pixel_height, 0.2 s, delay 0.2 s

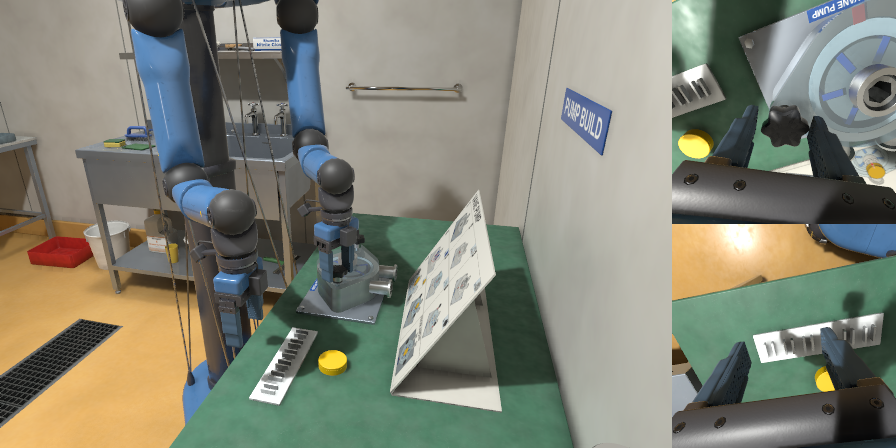R -174 481 685, 0 100 0, 27 0 96, 75. L -4 486 901, 0 100 0, 71 0 70, 54. Base. Camera 596, -1 38 92, 100 2 0

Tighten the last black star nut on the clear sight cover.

R244325115 L336269110500395500500 B500500500
